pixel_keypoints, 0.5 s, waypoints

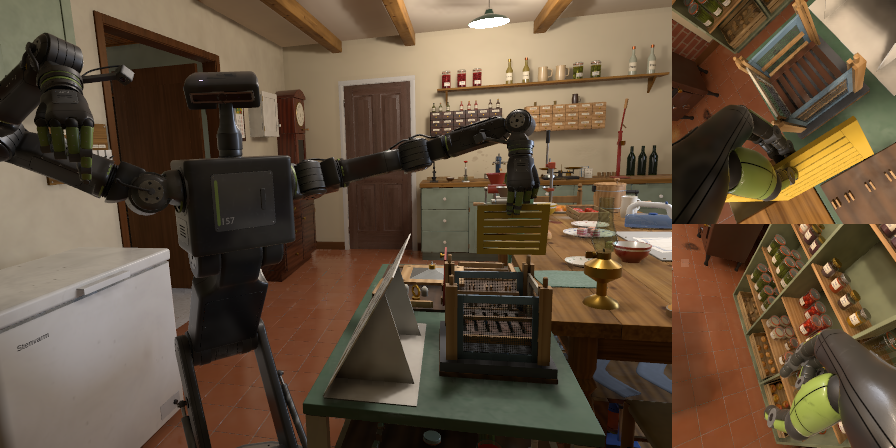R -402 -80 723, 4 98 17, 52 13 -85, 22, tips 15 21 124, 15 72 125, 6 43 74, -10 40 66, -21 39 60. L 470 -41 1198, 14 84 52, 22 -54 81, 1, tips 15 -38 124, 24 -55 126, 7 -55 125, -11 -42 56, -22 -42 51. Base. Camera 514, -4 -98 -17

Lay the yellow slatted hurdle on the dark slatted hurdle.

R240309500250424497251425503t500500500i500500500m500500500r500500500l500500500 L650384428667442417664447427t501488496i499505498m499505497r500500500l501501501 B500500500
